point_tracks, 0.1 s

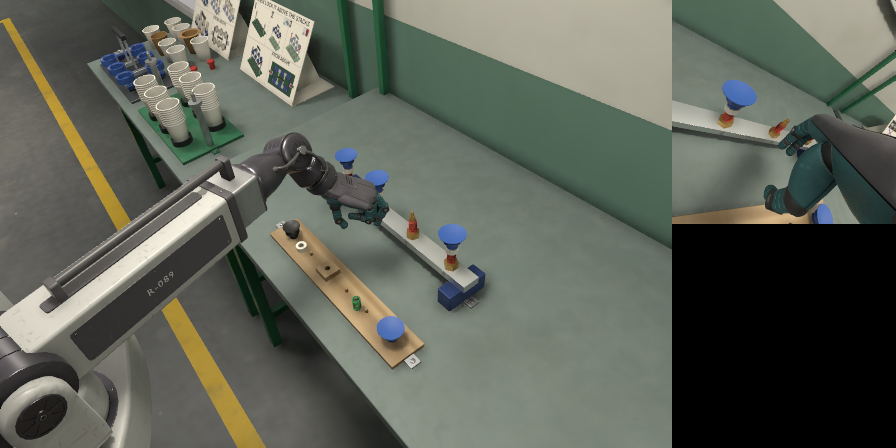R 50 -8 1036, 13 71 69, 99 -16 -3, 52, tips 15 14 122, 24 81 123, 6 81 123, -8 31 78, -18 32 70. Base. Camera 862, -13 -71 -69
0: (353.1, 173.5, 0.953)
1: (342.1, 222.0, 1.037)
2: (376.9, 216.5, 1.035)
3: (0.015, 0.014, 0.122)
4: (0.024, 0.081, 0.123)
5: (0.006, 0.081, 0.123)
6: (-0.008, 0.031, 0.078)
7: (-0.018, 0.032, 0.070)
base: (0.000, 0.000, 0.000)

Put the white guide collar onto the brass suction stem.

0: (330.1, 178.8, 0.983)
1: (320.7, 226.0, 1.066)
2: (354.5, 219.6, 1.067)
